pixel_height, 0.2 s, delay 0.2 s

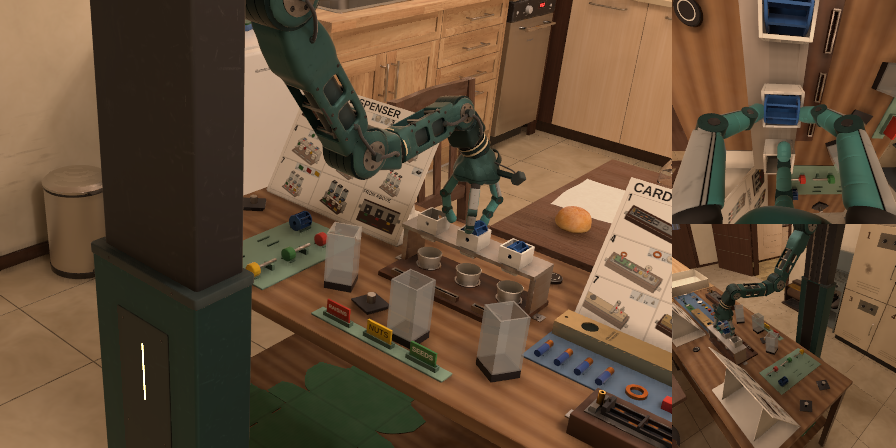R 313 735 1575, -2 100 -4, -93 -3 -38, 49, tips 0 -33 154, 23 13 152, -33 19 152. Base. Camera 883, 2 43 90, 100 -6 0

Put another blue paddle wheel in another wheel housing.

R468221146500500501513t500487499i508505499m500500501 B500500500
